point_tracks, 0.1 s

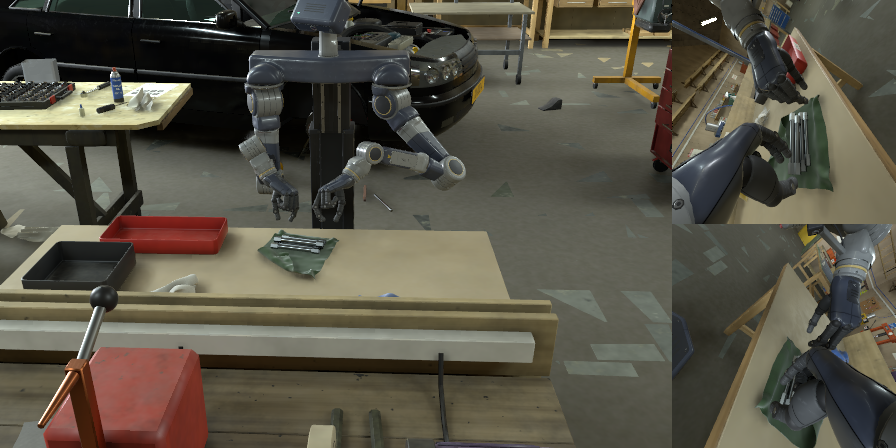R -162 -23 2085, -7 98 19, 96 12 -26, 15, tips 15 26 125, 15 68 125, 6 43 74, -10 40 66, -22 39 60. L -20 -19 2018, -5 100 0, 97 5 22, 27, tips 15 -26 124, 24 -68 125, 6 -68 125, -10 -41 66, -21 -39 60. Base. Camera 1744, -1 -90 -43
0: (285.8, 178.2, 2.063)
1: (278.6, 215.2, 2.090)
2: (288.9, 216.5, 2.081)
3: (0.015, 0.026, 0.125)
4: (0.015, 0.068, 0.125)
5: (0.006, 0.043, 0.074)
6: (-0.010, 0.040, 0.066)
7: (-0.022, 0.039, 0.060)
10: (330.5, 177.5, 2.018)
11: (336.0, 217.1, 2.023)
12: (320.9, 216.2, 2.013)
13: (0.015, -0.026, 0.124)
14: (0.024, -0.068, 0.125)
15: (0.006, -0.068, 0.125)
16: (-0.010, -0.041, 0.066)
17: (-0.021, -0.039, 0.060)
base: (0.000, 0.000, 0.000)

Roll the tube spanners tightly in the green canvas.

0: (285.7, 178.2, 2.063)
1: (278.6, 215.2, 2.090)
2: (288.8, 216.4, 2.081)
4: (0.015, 0.067, 0.126)
6: (-0.010, 0.040, 0.065)
7: (-0.021, 0.039, 0.060)
10: (331.2, 179.0, 2.014)
11: (336.4, 218.5, 2.025)
12: (321.1, 217.7, 2.020)
13: (0.015, -0.025, 0.124)
14: (0.024, -0.068, 0.126)
15: (0.006, -0.069, 0.125)
